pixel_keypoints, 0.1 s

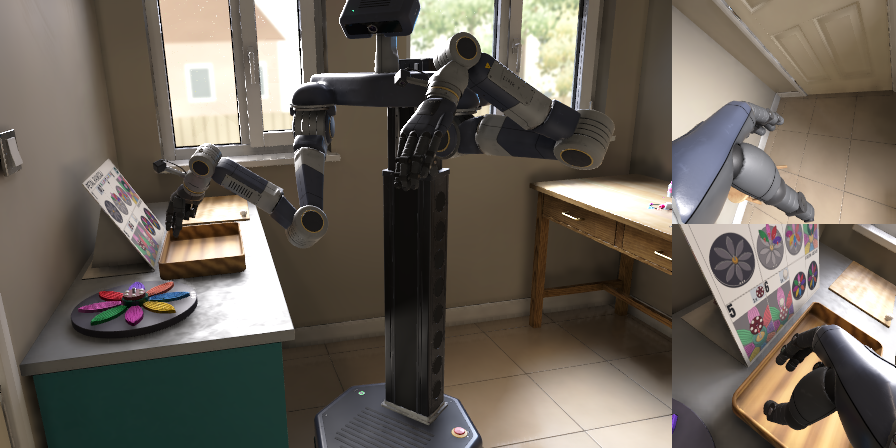R -436 13 1481, -24 96 13, -44 -23 87, 45, tips 15 16 125, 24 76 125, 6 76 125, -10 40 66, -21 39 59. L 149 -87 999, 3 96 28, 61 -25 75, 96, tips 15 12 123, 21 -106 124, 4 -106 125, -13 -107 122, -28 -104 102. Base. Camera 547, -4 -96 -28

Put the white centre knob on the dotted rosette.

R355437534349502540347495536t500503500i500498499m500498499r500500499l500500500 L581327500 B500500500
